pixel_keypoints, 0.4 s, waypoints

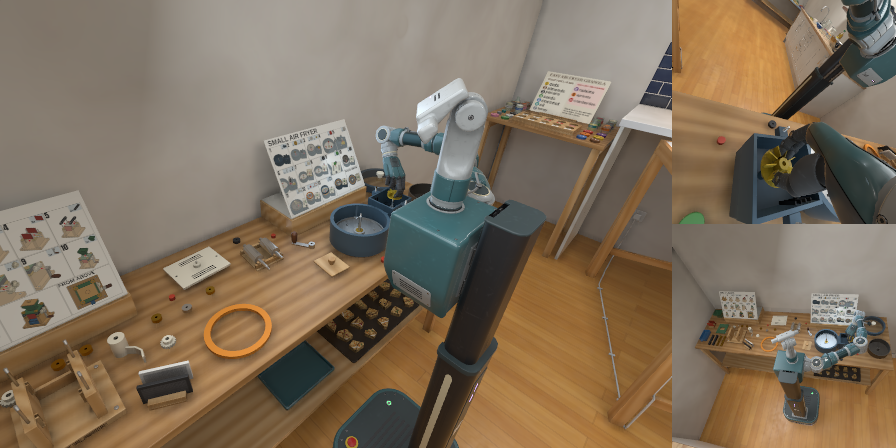R 237 -132 1426, -5 83 56, 29 55 -78, 23, tips 15 33 126, 24 71 126, 7 72 126, -10 43 56, -22 41 51. Base. Camera 815, 5 -83 -55

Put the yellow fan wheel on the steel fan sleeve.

R560412506555450501558455509t501514496i500492498m499494498r500500500l500500500 B500500500
